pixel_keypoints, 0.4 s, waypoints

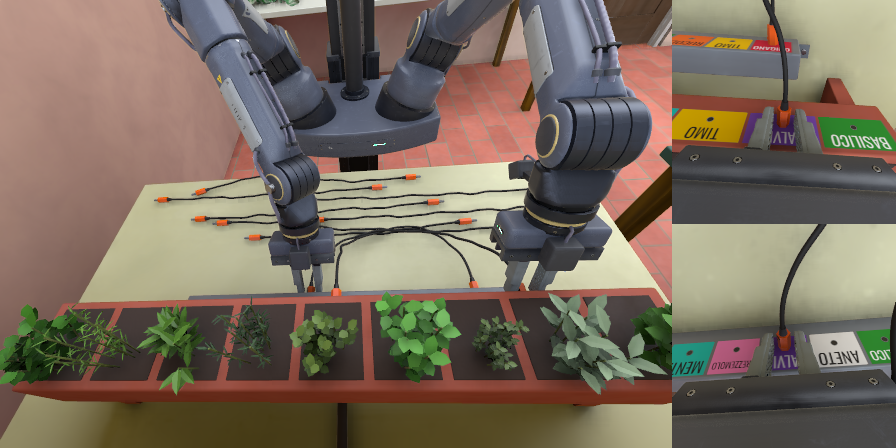R -50 125 587, 9 88 47, 100 -5 -8, 24. L 269 91 433, 8 80 59, 99 -2 -11, 24. Base. Camera 583, -10 -61 -78

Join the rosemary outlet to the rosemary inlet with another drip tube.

R459422433448509457468520436 L699419550699519547675536520
